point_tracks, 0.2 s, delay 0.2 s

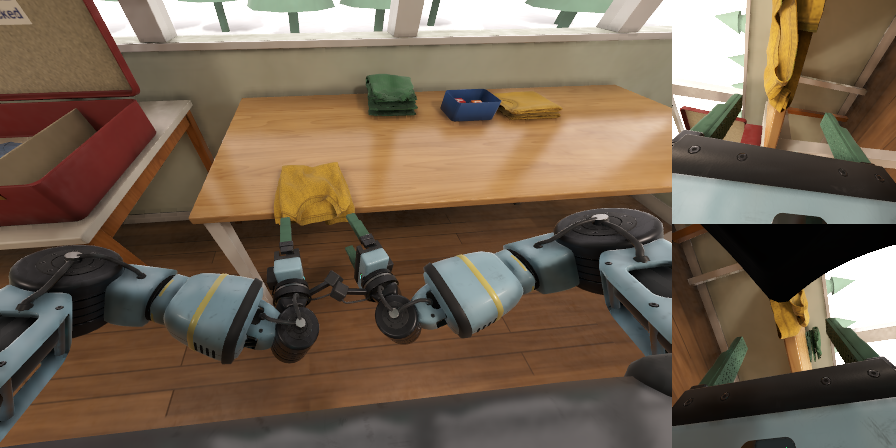R 36 28 524, -35 -66 67, -1 -71 -71, 101. L -106 36 513, -18 -70 69, 0 70 71, 100. Base. Head -5 50. Camera 414, 0 -64 -77
0: (374.1, 276.9, 0.444)
1: (349.5, 250.9, 0.567)
2: (351.4, 216.1, 0.482)
10: (290.9, 285.6, 0.430)
11: (292.2, 254.7, 0.556)
12: (284.2, 220.1, 0.470)
base: (0.000, 0.000, 0.000)
head: (-0.089, 0.874)

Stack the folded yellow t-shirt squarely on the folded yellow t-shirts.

0: (358.9, 247.8, 0.491)
1: (339.2, 229.6, 0.613)
2: (339.2, 194.4, 0.529)
10: (289.6, 254.6, 0.478)
11: (291.1, 232.7, 0.604)
12: (283.7, 197.6, 0.518)
